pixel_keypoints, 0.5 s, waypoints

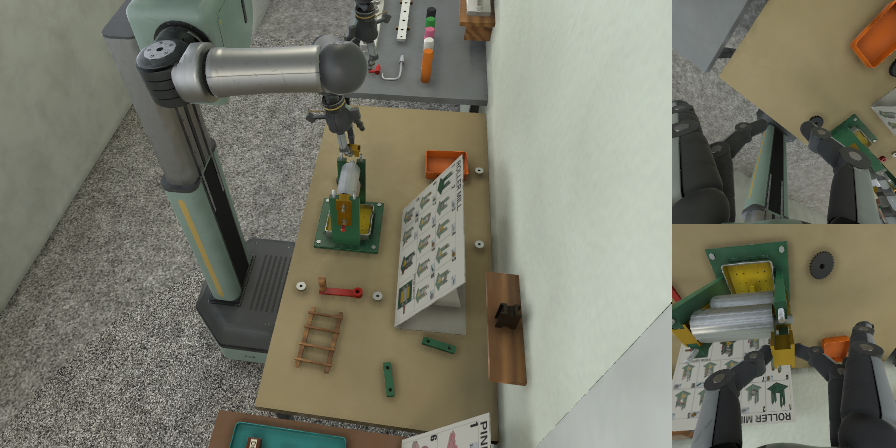R 41 -221 1453, 29 61 74, 16 -79 59, 19, tips 0 -20 144, 23 84 143, 0 17 146, -23 79 145. L 92 -522 1625, 4 63 78, 50 66 -56, 38, tips 0 29 145, 23 -100 131, 0 -27 147, -23 -103 129. Base. Camera 1277, -5 -62 -78

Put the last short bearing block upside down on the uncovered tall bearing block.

R499345515511397516512387510t500516493i500505497m500476489 L528204500531261502524250498t500500500i500497497m500500500r500499500 B500500500
